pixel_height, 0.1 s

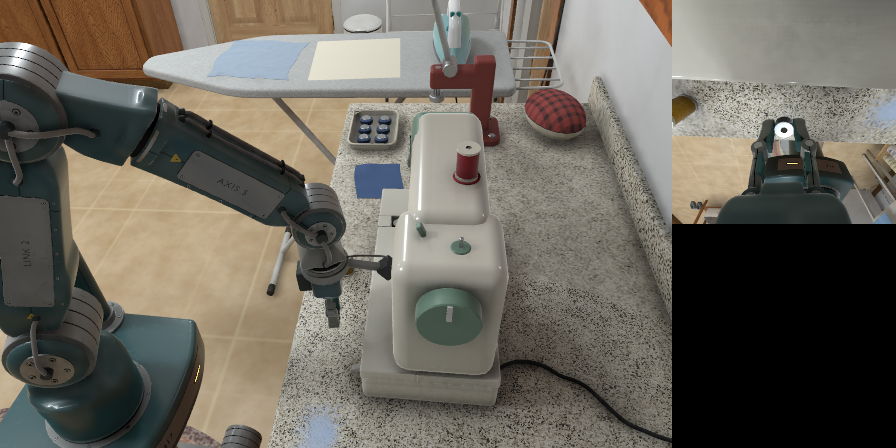R -58 679 561, 4 100 0, -4 0 -100, 20. Camera 736, -5 66 75, 100 8 0

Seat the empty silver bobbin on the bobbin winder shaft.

R332307069500500500480
